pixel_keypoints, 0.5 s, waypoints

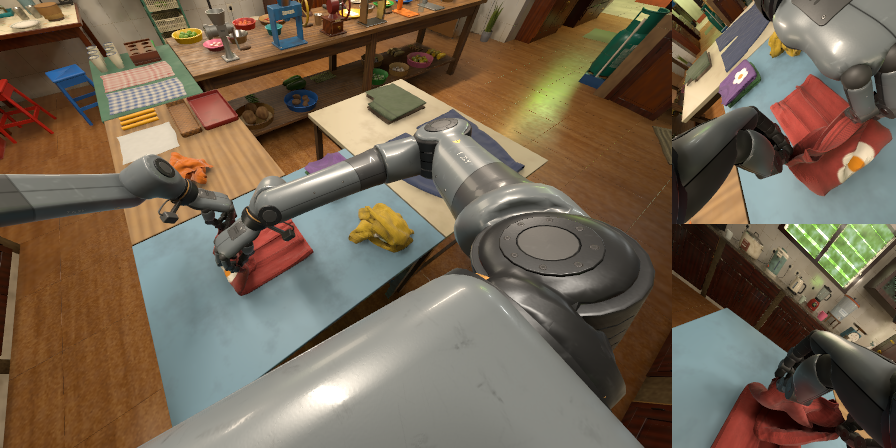R -253 105 584, -19 64 75, -81 33 -49, 0, tips 15 43 121, 24 57 124, 6 57 125, -13 51 121. L -331 8 650, -22 65 72, -81 29 -51, 0, tips 17 -50 119, 24 -56 124, 6 -56 124, -13 -51 121. Base. Camera 688, 0 -55 -83

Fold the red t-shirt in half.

R379531473394569476385575475t505526487i499482492m500490495r500500500 L359471472365519472373515474t504483491i499517492m500509496r500500500 B500500450
